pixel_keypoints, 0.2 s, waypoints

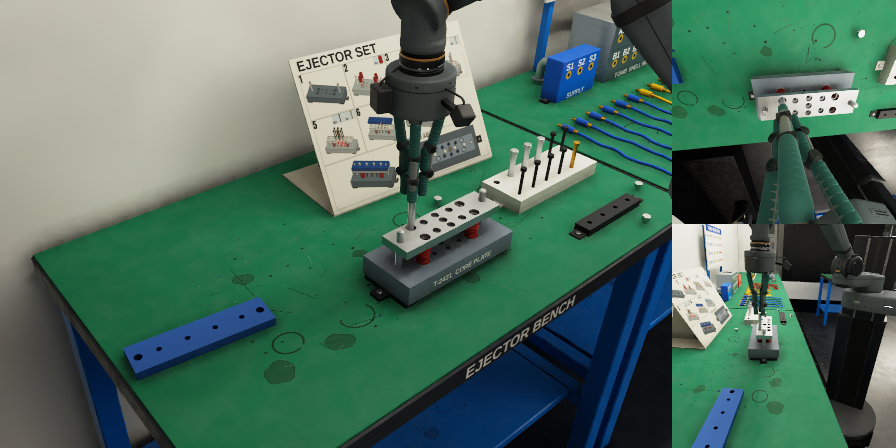R 121 -54 1073, 1 83 56, 19 -55 81, 15. Base. Camera 722, 0 -83 -56

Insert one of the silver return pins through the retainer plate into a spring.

R580346502575456504577443499 B500500500
